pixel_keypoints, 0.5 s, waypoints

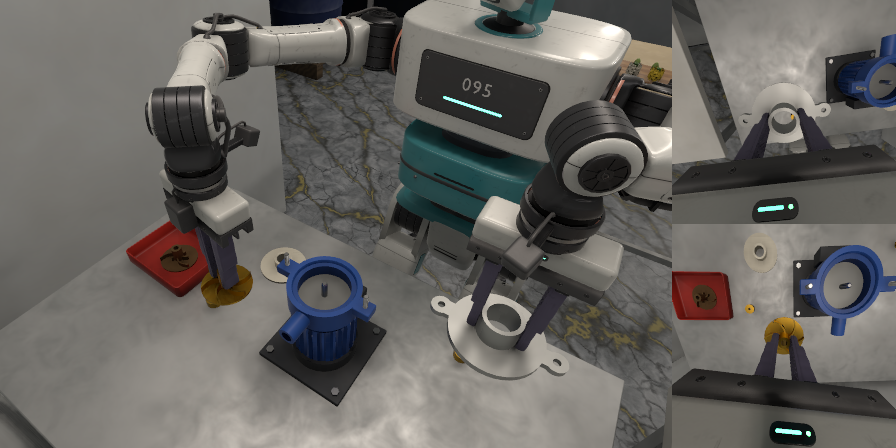R -167 73 631, -2 72 69, 72 49 -49, 20. L 202 125 524, -2 72 70, -83 -40 38, 51. Base. Camera 708, 2 -72 -69

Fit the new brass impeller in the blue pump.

R449431441449528441460538458 L696552499638631495686667503 B500500500
